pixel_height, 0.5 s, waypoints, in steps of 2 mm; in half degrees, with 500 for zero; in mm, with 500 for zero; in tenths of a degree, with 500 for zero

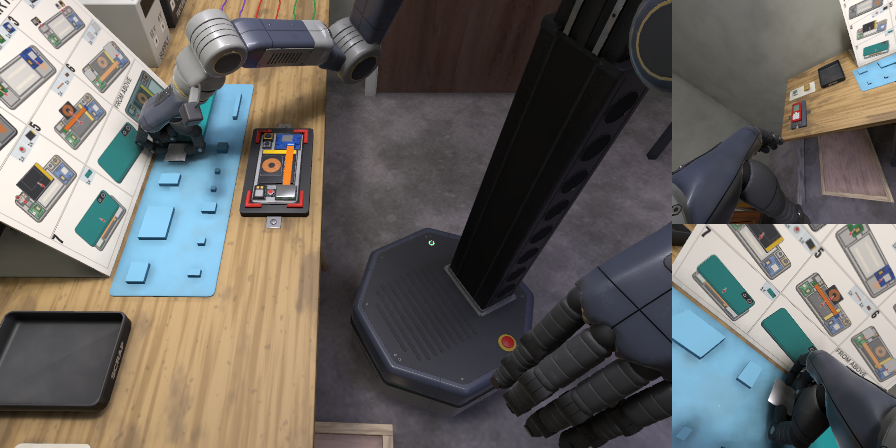R -283 562 567, 0 100 4, -100 0 0, 17, tips 17 23 106, 17 67 107, 6 44 66, -10 40 60, -21 40 54. L 167 304 117, 0 100 0, 89 0 45, 96, tips 15 12 123, 21 -106 124, 4 -106 125, -13 -107 122, -28 -104 102. Base. Camera 1420, -1 81 59, 100 1 0

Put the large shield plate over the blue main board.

R195140443500465499498t500501499i500498499m500500500r500500500l500500500 L578345558500500500500 B500500500
